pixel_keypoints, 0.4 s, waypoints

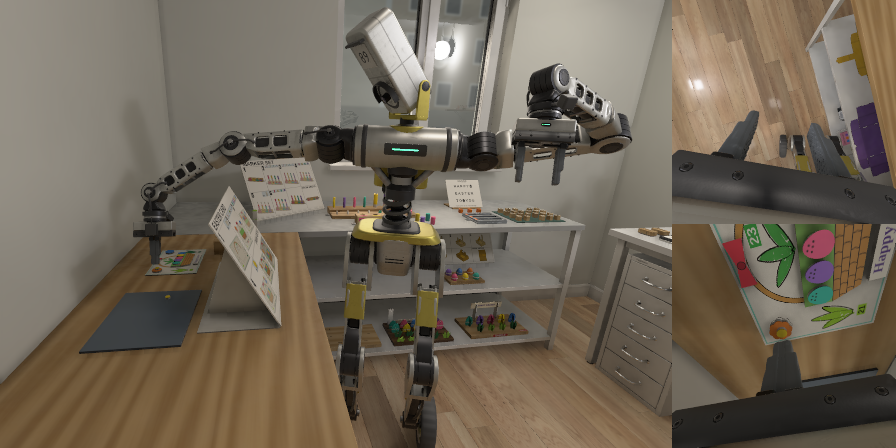R -560 113 1121, 2 100 -2, 98 -2 19, 0. L 426 -98 765, -14 99 -4, -95 -13 29, 60. Base. Camera 495, 4 -96 -29

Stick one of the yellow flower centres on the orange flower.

R320503504317561504324561504 B500500500
